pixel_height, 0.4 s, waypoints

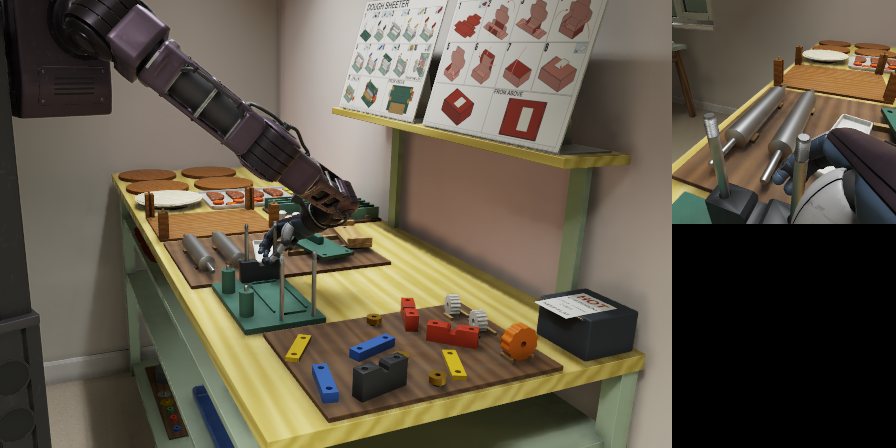R -131 418 1286, -56 79 -26, -42 1 91, 37, tips 13 15 105, 20 64 105, 5 64 105, -9 34 55, -18 33 50. Base. Camera 486, 1 26 97, 100 -3 0

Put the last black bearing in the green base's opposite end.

R269215155501507501501t500500500i500500500m500500500r500499501l500500500 B500500500
